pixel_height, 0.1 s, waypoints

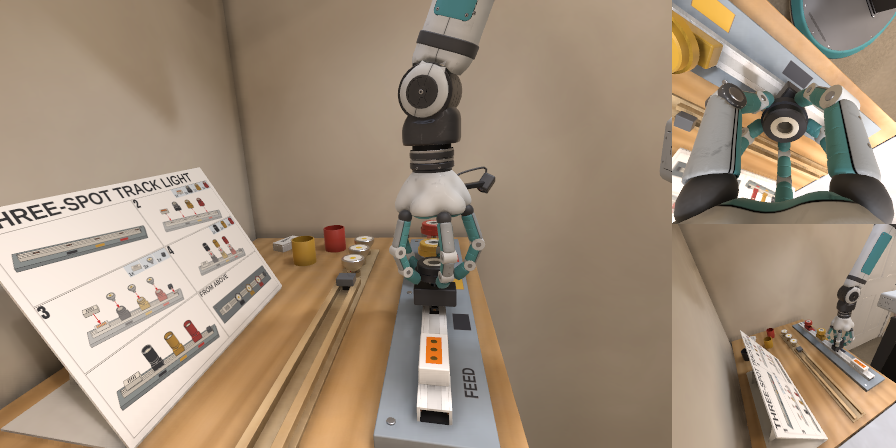R 130 215 520, 0 100 0, -53 1 -85, 50, tips 0 -33 146, 32 -10 147, 20 27 146, -19 27 146, -31 -10 146. Base. Camera 318, -2 25 97, 100 8 0

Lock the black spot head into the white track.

R432276090500500500485t500524488i468511482m481474482r521475482l530510483
